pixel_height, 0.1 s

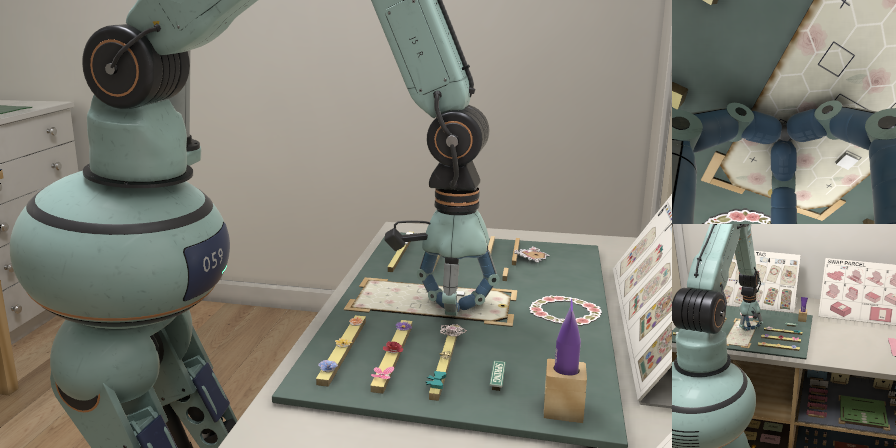R 159 432 960, 0 100 0, 28 0 96, 9, tips 0 -11 132, 11 5 132, -13 7 132. Base. Camera 446, -1 30 95, 100 2 0

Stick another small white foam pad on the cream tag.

R453309013500500500505t500497500i503501500m497502500 B500500500
